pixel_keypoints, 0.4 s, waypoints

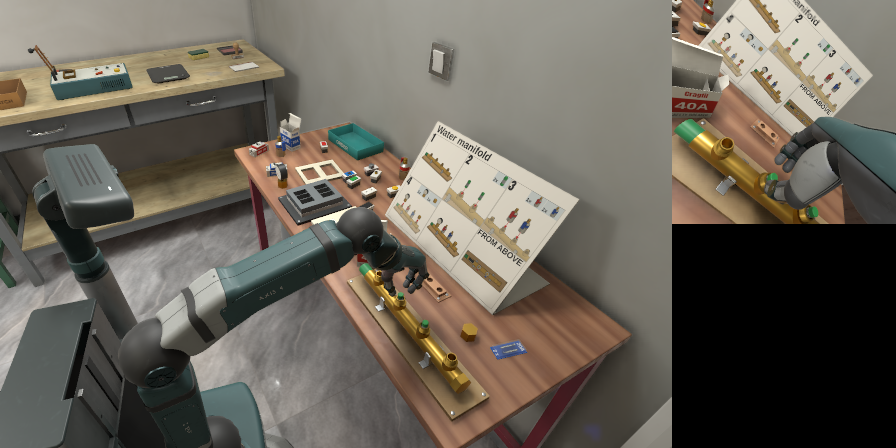R 134 131 827, 0 78 63, 89 -29 35, 23, tips 15 28 124, 21 65 125, 4 65 125. Base. Camera 721, -1 -78 -62

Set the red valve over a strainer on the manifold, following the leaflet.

R571504468555579469575568472t500500500i500500500m500500500
